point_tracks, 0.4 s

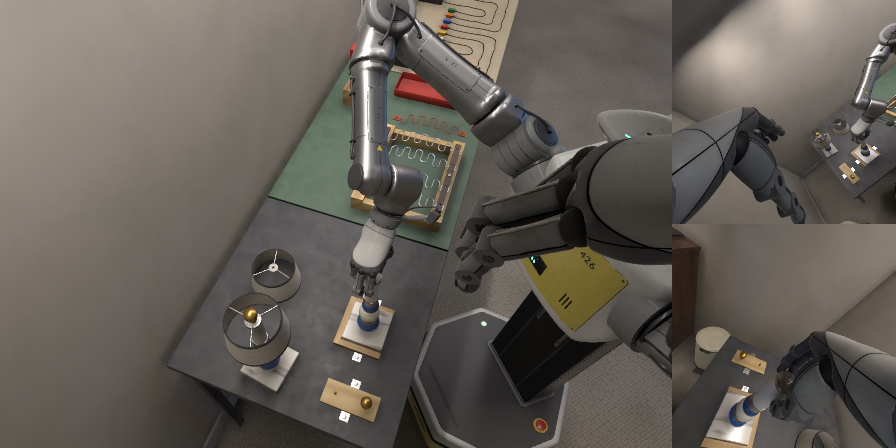R 82 123 977, 2 59 81, -54 69 -48, 40, tips 14 23 134, 26 79 135, 7 79 135, -11 44 71. L 152 38 276, 1 58 81, 89 37 -27, 104, tips 9 10 133, 25 -112 135, 6 -113 135, -11 -113 131. Base. Camera 1915, -1 -58 -82
0: (375.1, 249.6, 0.880)
1: (378.9, 268.9, 0.992)
2: (365.4, 289.3, 0.963)
3: (0.014, 0.023, 0.134)
4: (0.026, 0.079, 0.135)
5: (0.007, 0.079, 0.135)
6: (-0.011, 0.044, 0.071)
10: (709.4, 143.2, 0.179)
11: (690.0, 326.3, 0.259)
12: (481.9, 245.6, 0.293)
13: (0.009, 0.010, 0.133)
14: (0.025, -0.112, 0.135)
15: (0.006, -0.113, 0.135)
16: (-0.011, -0.113, 0.131)
base: (0.000, 0.000, 0.000)

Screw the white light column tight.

0: (374.7, 249.4, 0.880)
1: (377.2, 271.3, 0.988)
2: (366.6, 286.5, 0.967)
3: (0.015, 0.031, 0.134)
4: (0.026, 0.072, 0.135)
5: (0.007, 0.073, 0.135)
10: (708.6, 143.6, 0.179)
11: (689.3, 326.4, 0.260)
12: (481.4, 245.7, 0.293)
base: (0.000, 0.000, 0.001)
